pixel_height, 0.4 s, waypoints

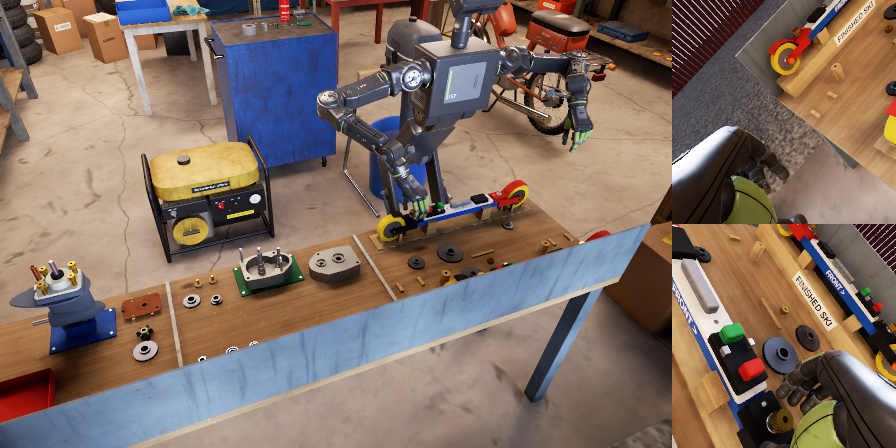R 279 983 1270, -2 100 0, 78 1 -62, 44, tips 15 17 125, 22 76 125, 4 77 125, -13 76 122, -28 76 109. L 873 865 1523, -1 100 -1, -11 0 99, 23, tips 15 -21 125, 15 -73 126, 6 -43 74, -10 -40 66, -21 -39 59. Base. Camera 1089, 1 64 77, 100 -1 0

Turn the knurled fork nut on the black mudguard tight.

R413210107500500500501t500499500i500501500m500500500r500501500l500503500 L568144224500499500499t500500500i499500500m500500500r500500500l500500500 B500500500
